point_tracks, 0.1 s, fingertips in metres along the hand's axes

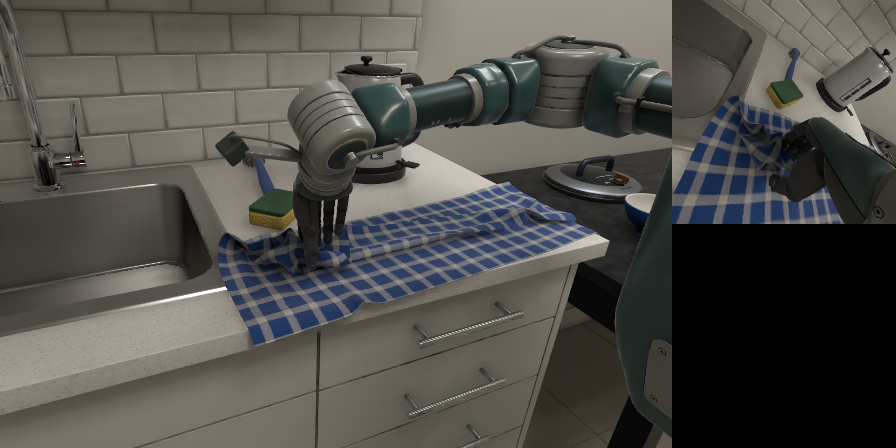R -36 33 646, -2 90 44, -11 -44 89, 40, tips 15 19 124, 21 74 125, 4 74 125, -13 75 121, -28 77 109. Camera 354, 3 -90 -44
0: (308.7, 164.0, 0.593)
1: (310.1, 258.0, 0.619)
2: (307.5, 236.7, 0.672)
3 thumb: (0.015, 0.019, 0.124)
4 index: (0.021, 0.074, 0.125)
5 middle: (0.004, 0.074, 0.125)
6 ring: (-0.013, 0.075, 0.121)
7 little: (-0.028, 0.077, 0.109)

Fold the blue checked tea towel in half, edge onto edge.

0: (308.2, 162.0, 0.591)
1: (309.6, 256.4, 0.617)
2: (306.9, 235.0, 0.671)
4 index: (0.021, 0.075, 0.126)
5 middle: (0.004, 0.075, 0.125)
6 ring: (-0.013, 0.074, 0.121)
